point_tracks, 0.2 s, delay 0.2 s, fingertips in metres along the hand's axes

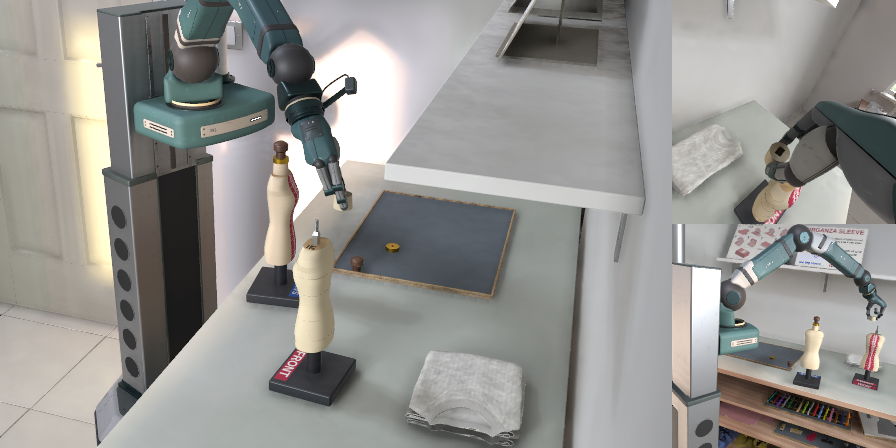R 10 -44 1324, 34 86 38, 0 40 -92, 14, tips 15 26 124, 15 67 126, 6 44 67. Base. Camera 861, 3 -91 -42
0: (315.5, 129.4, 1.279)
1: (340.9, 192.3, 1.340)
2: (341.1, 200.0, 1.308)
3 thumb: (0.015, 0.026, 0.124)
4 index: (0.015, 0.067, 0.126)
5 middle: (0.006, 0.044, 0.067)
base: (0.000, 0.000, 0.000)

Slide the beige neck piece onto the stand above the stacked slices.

0: (302.1, 135.2, 1.248)
1: (328.6, 201.3, 1.301)
2: (328.0, 206.1, 1.283)
3 thumb: (0.016, 0.032, 0.123)
4 index: (0.015, 0.059, 0.124)
